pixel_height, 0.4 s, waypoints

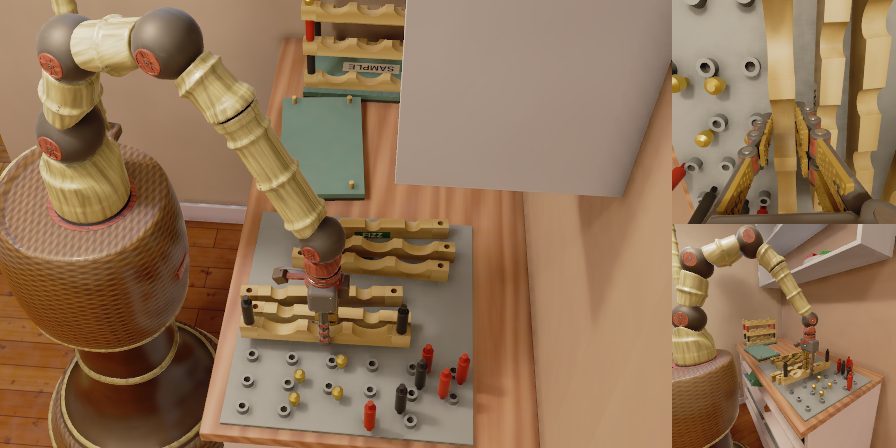R -29 1420 954, 1 100 0, 8 0 100, 25. Base. Camera 1484, 0 76 65, 100 1 0

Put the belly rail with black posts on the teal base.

R325297137500475501475 B500501500
